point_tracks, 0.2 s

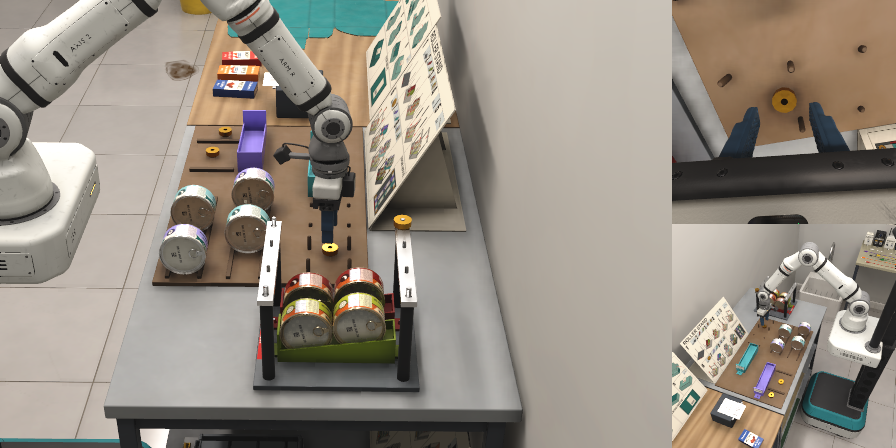R -12 7 1803, -1 84 54, 12 -53 84, 50. Base. Camera 1044, 1 -84 -54
0: (328.9, 170.2, 1.738)
1: (326.2, 237.3, 1.773)
2: (331.0, 217.0, 1.832)
base: (0.000, 0.000, 0.000)

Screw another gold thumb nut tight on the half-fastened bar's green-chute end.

0: (328.9, 177.1, 1.746)
1: (326.2, 243.8, 1.781)
2: (331.0, 223.4, 1.840)
